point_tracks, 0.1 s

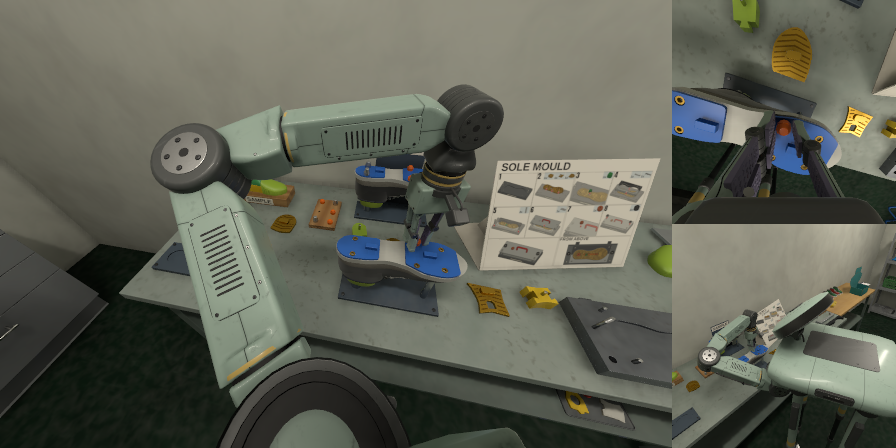R 175 30 478, 0 71 70, 99 -9 9, 22. Base. Head -12 45. Camera 1349, 0 -71 -71
0: (434.4, 191.7, 0.394)
1: (407.5, 238.1, 0.476)
2: (426.4, 236.2, 0.480)
base: (0.000, 0.000, 0.000)
head: (-0.208, 0.784)

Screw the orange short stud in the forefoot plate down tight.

0: (434.9, 191.7, 0.394)
1: (410.9, 241.6, 0.469)
2: (423.8, 232.8, 0.487)
head: (-0.211, 0.784)
